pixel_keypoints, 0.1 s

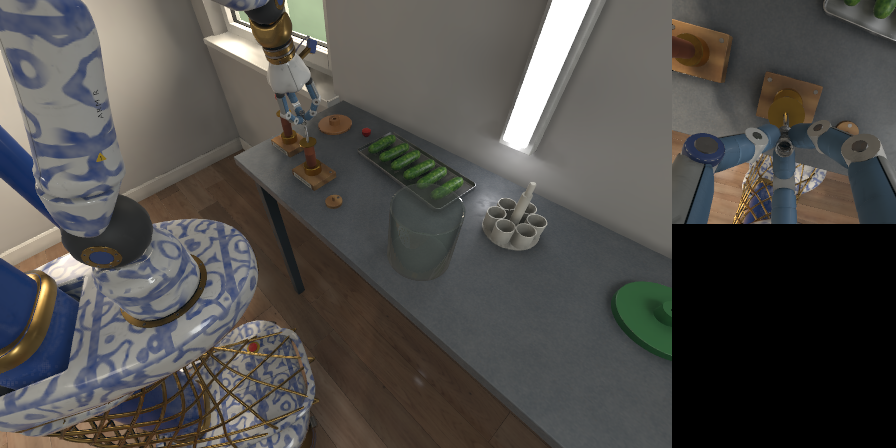R -81 -256 745, 17 49 86, 45 74 -51, 7, tips 0 -12 145, 11 6 145, -9 5 145. Base. Camera 572, -9 -66 -75

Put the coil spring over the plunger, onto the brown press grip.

R452277515465339511468347516t500513493i484489489m515492491 B500500500
